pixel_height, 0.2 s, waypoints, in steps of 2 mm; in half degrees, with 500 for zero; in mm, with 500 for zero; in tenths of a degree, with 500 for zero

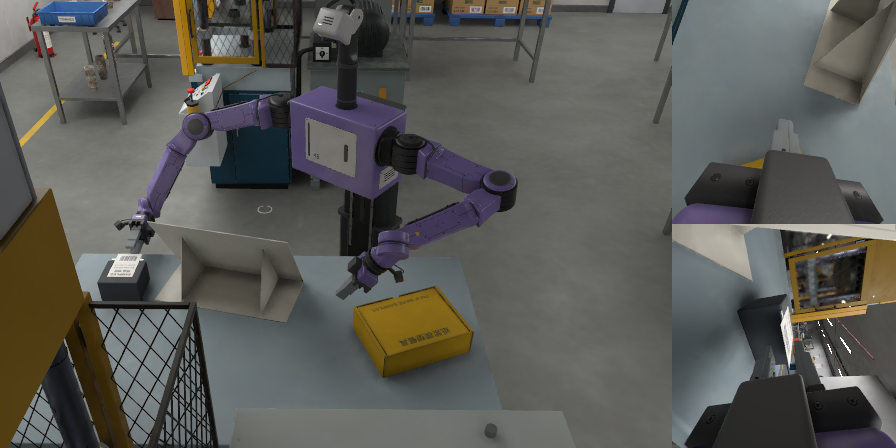R -636 1152 1522, -2 13 -99, 1 -99 -13, 30. L 32 1049 1206, -60 80 4, 5 -1 100, 0. Base. Camera 2047, 1 56 83, 100 -1 0

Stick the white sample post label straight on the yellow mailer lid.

R132246448500500500500 L341292499500500500501 B500500500
